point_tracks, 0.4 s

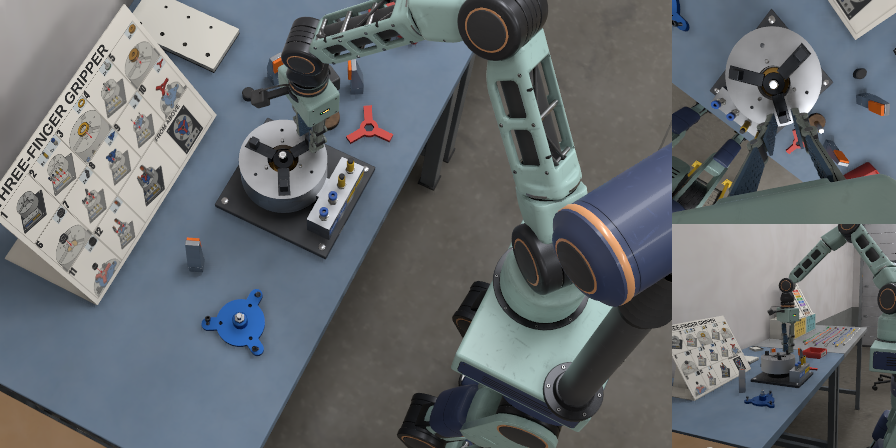R -45 -155 1933, -1 39 92, -54 -77 33, 28. Base. Camera 1849, 1 -39 -92
0: (308.0, 98.5, 1.823)
1: (316.4, 143.3, 1.926)
2: (301.7, 122.7, 1.941)
base: (0.000, 0.000, 0.000)

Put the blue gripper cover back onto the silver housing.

0: (298.9, 107.0, 1.780)
1: (310.7, 154.4, 1.882)
2: (290.0, 129.1, 1.900)
